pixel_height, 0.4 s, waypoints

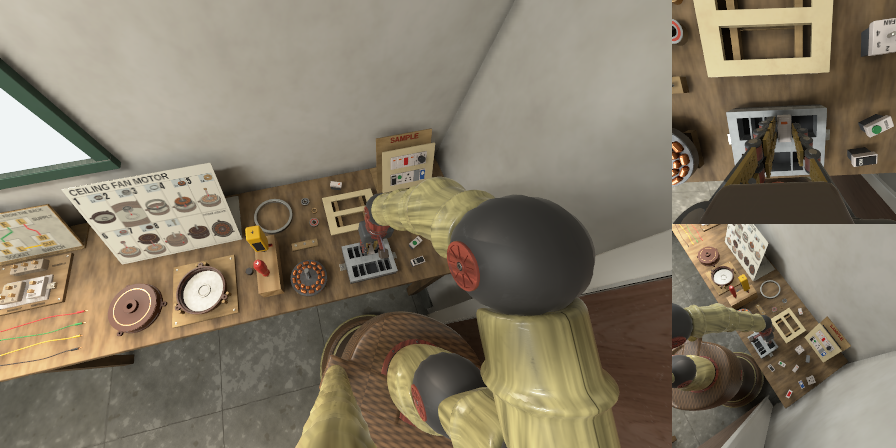R 118 855 311, 2 100 1, 97 -2 23, 26. Camera 915, 0 91 42, 100 0 0

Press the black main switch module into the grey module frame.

R372244077500499500534
